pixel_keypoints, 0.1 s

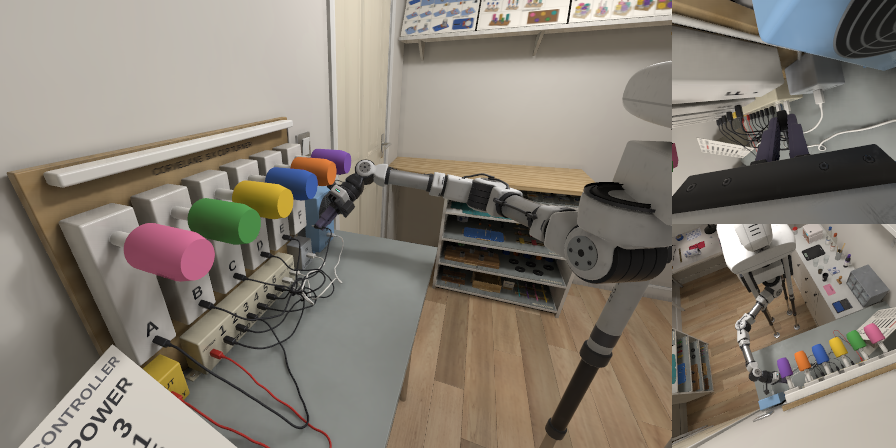R -46 3 939, -64 76 -14, 29 40 87, 12. Base. Camera 1391, -2 -90 -43

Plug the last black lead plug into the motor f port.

R504454488480496492481500481 B500500500
